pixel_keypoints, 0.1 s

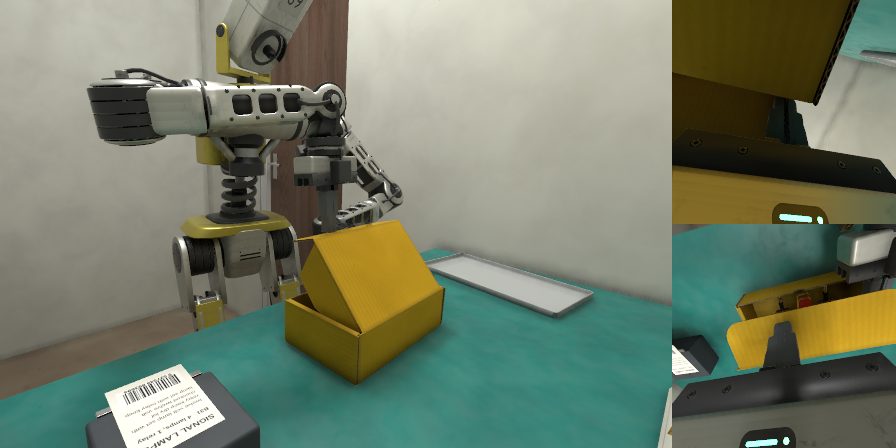R -13 2 619, 4 99 16, 69 -14 71, 0. L 122 70 707, 72 25 -65, 69 -12 72, 3. Base. Camera 1129, 3 -98 -22

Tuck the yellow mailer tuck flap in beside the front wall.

R489413502491516495498512495 L515524500562547503555551497 B500500500
